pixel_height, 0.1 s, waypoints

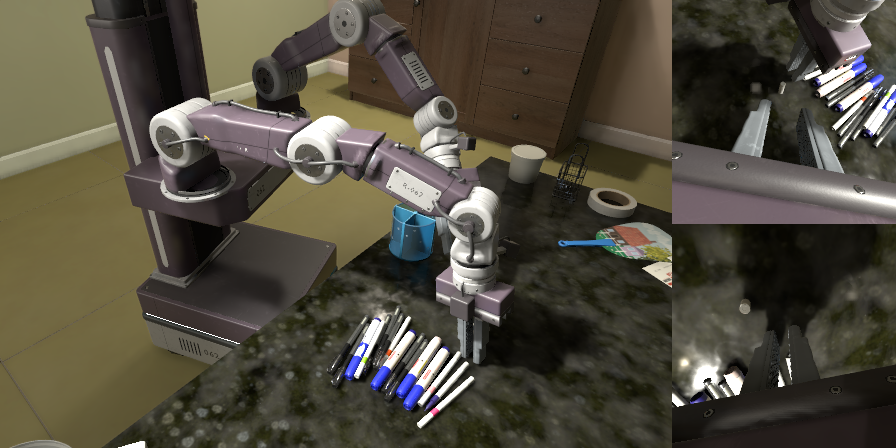R 235 618 514, 13 98 -13, 71 -18 -68, 13. L 229 513 670, 12 67 -74, -99 0 -16, 30. Camera 633, 0 57 82, 100 0 0

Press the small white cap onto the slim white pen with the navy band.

R469354015501500500500 L458245120500500500500
